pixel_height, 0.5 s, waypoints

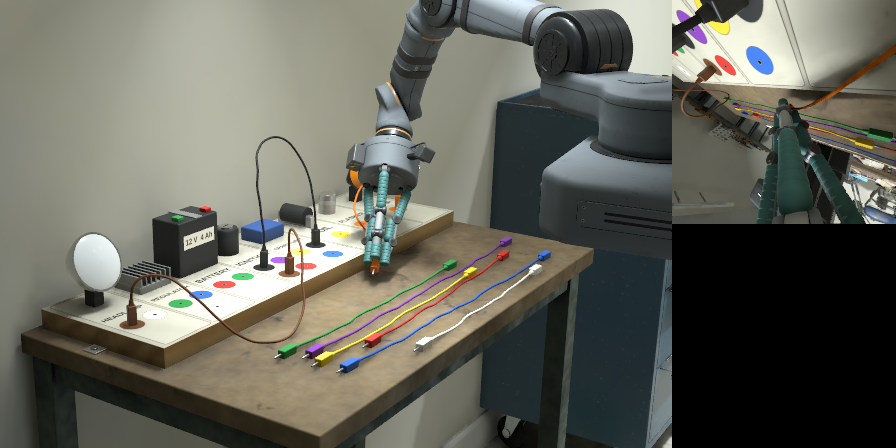R 71 542 1604, -14 71 -69, 14 70 70, 14. Base. Camera 585, 0 29 96, 100 -1 0

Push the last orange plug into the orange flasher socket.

R398198125550508484486 B500500500
